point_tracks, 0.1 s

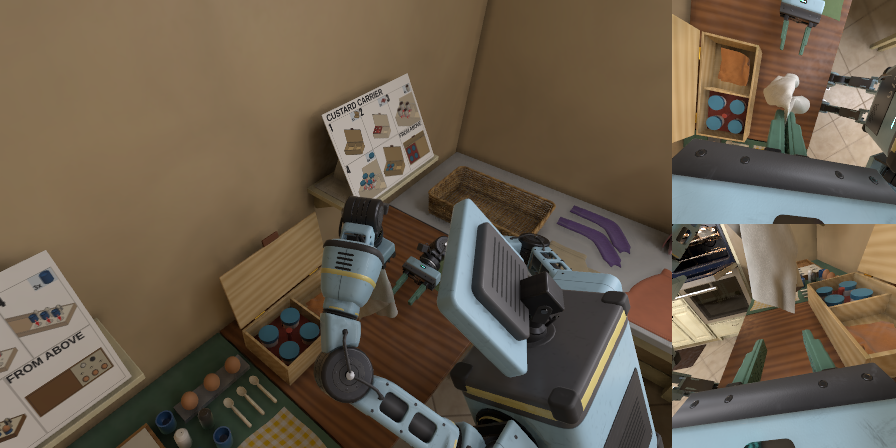R 203 216 1281, -65 65 -39, -74 -44 51, 51. L 91 107 1025, 17 61 77, 75 43 -50, 2. Base. Camera 1141, 0 -76 -65
0: (424.5, 267.0, 1.327)
1: (411.7, 300.7, 1.263)
2: (392.4, 288.4, 1.299)
10: (367.2, 238.2, 0.933)
11: (376.1, 269.4, 1.020)
12: (368.9, 264.9, 1.031)
base: (0.000, 0.000, 0.000)

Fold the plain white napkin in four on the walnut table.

0: (424.7, 267.1, 1.328)
1: (411.9, 300.8, 1.263)
2: (392.6, 288.3, 1.299)
10: (367.2, 238.2, 0.933)
11: (376.5, 269.6, 1.019)
12: (368.5, 264.7, 1.032)
